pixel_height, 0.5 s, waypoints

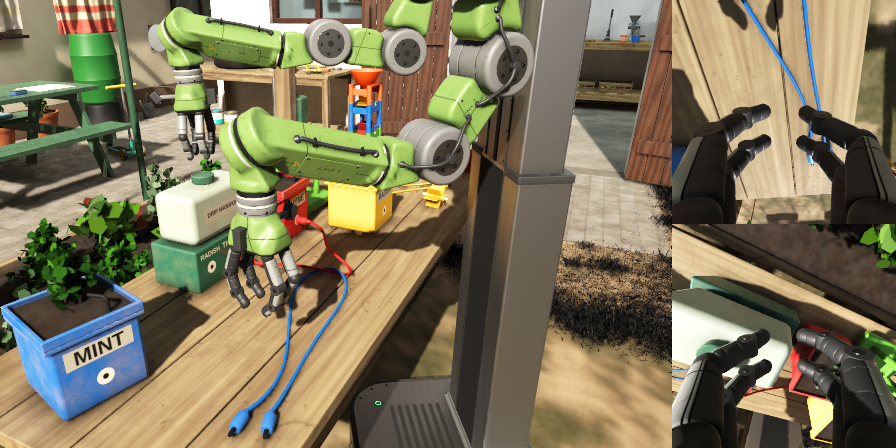R -306 298 1151, 5 100 0, 2 0 100, 26, tips 18 -21 147, 18 21 146, -18 22 146, -18 -22 146. L -117 424 715, 0 100 0, 84 0 -55, 28, tips 18 22 146, 18 -22 147, -18 -22 147, -18 22 146. Base. Camera 542, 0 38 92, 100 1 0

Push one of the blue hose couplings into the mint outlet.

R200150244500500500501t500500500i500500500m500500500r500499500 L269376064501444500499t500500500i500499500m500501500r500500500 B500500500
